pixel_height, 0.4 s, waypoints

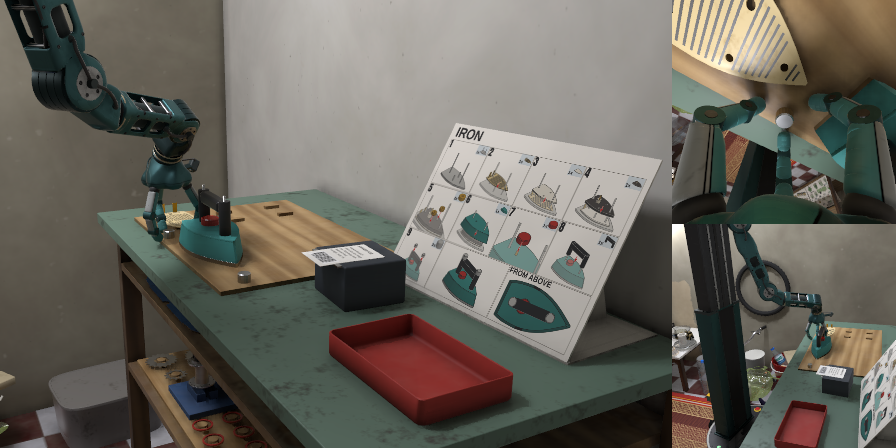R -337 416 1463, 0 100 0, 57 0 -82, 56, tips 0 -34 153, 36 21 151, -30 17 153. Base. Camera 440, 0 26 96, 100 -1 0

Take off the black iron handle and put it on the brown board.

R171180128500525500496t500499500i494497501m500500500 B500500500
